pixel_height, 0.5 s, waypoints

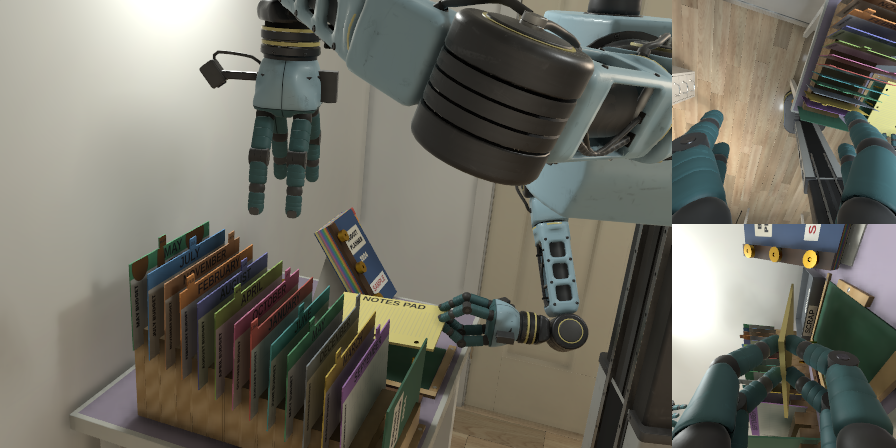R 238 570 1122, -99 -2 14, 0 100 10, 0, tips 18 -8 130, 19 7 130, -19 7 130, -19 -7 131. L -41 202 686, 0 100 0, 11 0 99, 112, tips 19 66 131, 19 -66 131, -19 -66 131, -19 66 131. Base. Camera 663, 2 33 94, 100 -6 0

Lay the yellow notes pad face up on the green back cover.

R443324078500499500500t500521488i500468477m500468477r500532477 L285184461500500500500 B500500500
